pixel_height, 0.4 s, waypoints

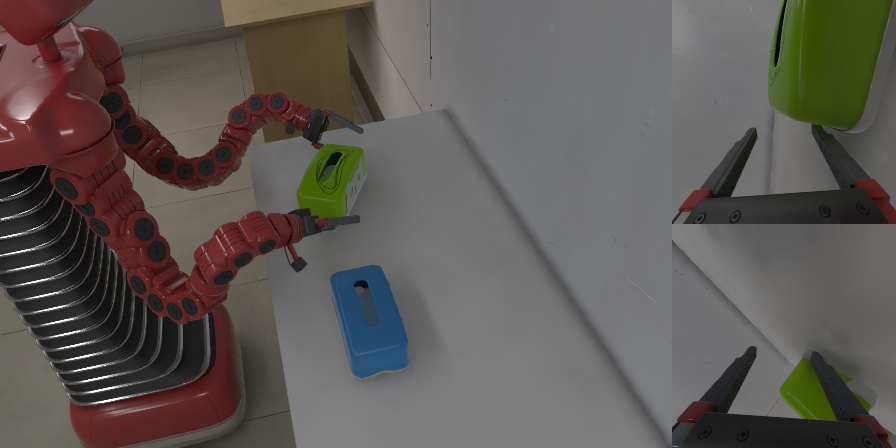R -78 968 1101, 71 44 55, -69 57 44, 80. L -46 948 1388, 82 27 -50, -41 89 -18, 80. Camera 1033, -6 66 75, 100 10 0

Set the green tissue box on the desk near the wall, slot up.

R343219071502502500501 L353144090498501500501
